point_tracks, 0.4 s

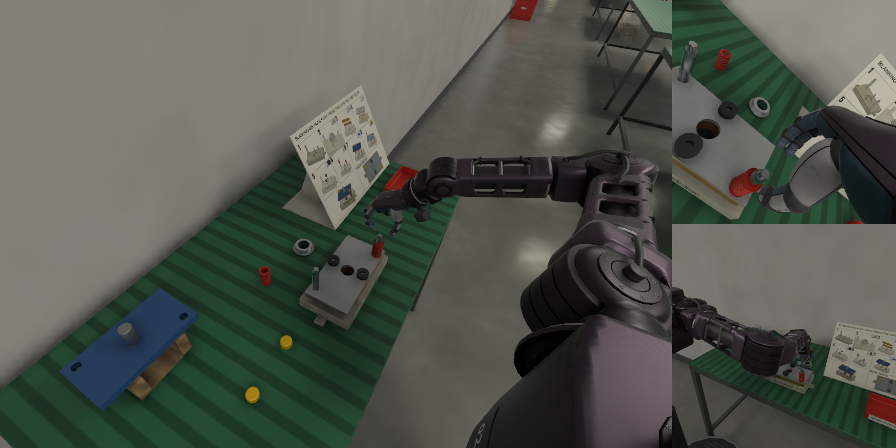R 109 8 784, -6 72 69, -87 -37 31, 41, tips 12 12 104, 20 66 105, 6 66 105, -9 33 56, -18 33 50. Base. Camera 1493, 5 -72 -69
0: (389.5, 186.1, 0.701)
1: (392.5, 231.1, 0.774)
2: (369.0, 221.5, 0.793)
3: (0.012, 0.012, 0.104)
4: (0.020, 0.066, 0.105)
5: (0.006, 0.066, 0.105)
6: (-0.009, 0.033, 0.056)
7: (-0.018, 0.033, 0.050)
base: (0.000, 0.000, 0.000)

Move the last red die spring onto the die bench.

0: (388.4, 188.1, 0.706)
1: (391.5, 232.7, 0.779)
2: (368.3, 223.1, 0.798)
5: (0.006, 0.067, 0.105)
6: (-0.009, 0.034, 0.055)
7: (-0.017, 0.033, 0.049)
